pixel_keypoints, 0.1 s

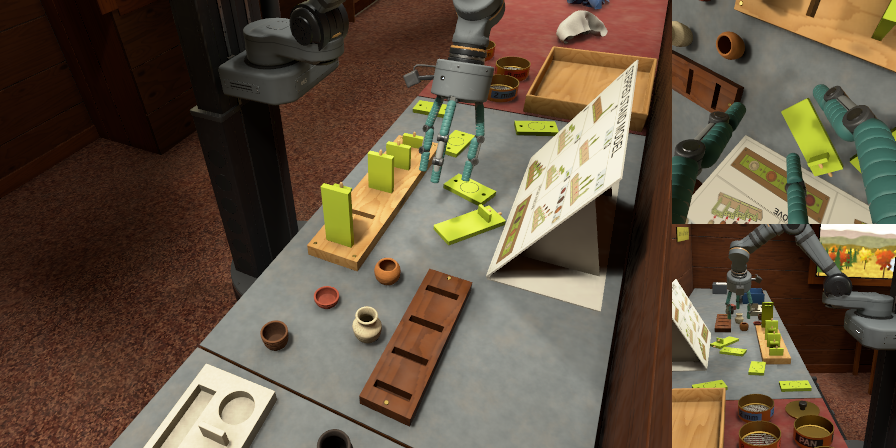R 200 -98 938, -14 93 33, -57 -35 74, 81. Base. Camera 684, -7 -76 -65

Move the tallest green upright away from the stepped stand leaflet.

R621350486623458501598426510 B500500500
